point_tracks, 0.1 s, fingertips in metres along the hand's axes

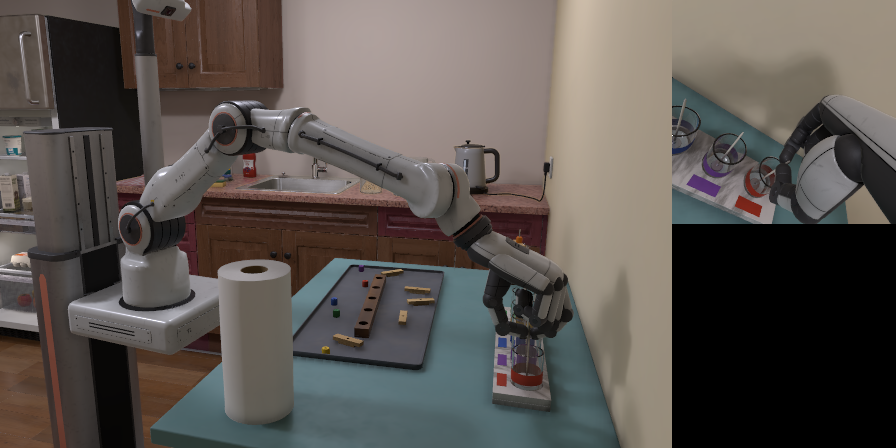R 316 191 913, 9 98 18, 93 -2 -36, 0, tips 25 54 154, 27 77 156, 9 64 89, -15 61 79, -31 59 72. Base. Camera 486, 0 -98 -22
0: (527.0, 269.1, 0.891)
1: (522.6, 339.7, 0.916)
2: (535.5, 340.3, 0.909)
3 thumb: (0.025, 0.054, 0.154)
4 index: (0.027, 0.077, 0.156)
5 middle: (0.009, 0.064, 0.089)
6 ring: (-0.015, 0.061, 0.079)
7 little: (-0.031, 0.059, 0.072)
base: (0.000, 0.000, 0.000)

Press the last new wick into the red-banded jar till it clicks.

0: (527.3, 266.7, 0.890)
1: (522.4, 337.4, 0.916)
2: (536.3, 338.1, 0.908)
3 thumb: (0.025, 0.048, 0.155)
4 index: (0.026, 0.084, 0.156)
5 middle: (0.009, 0.063, 0.092)
6 ring: (-0.015, 0.060, 0.081)
7 little: (-0.031, 0.058, 0.074)
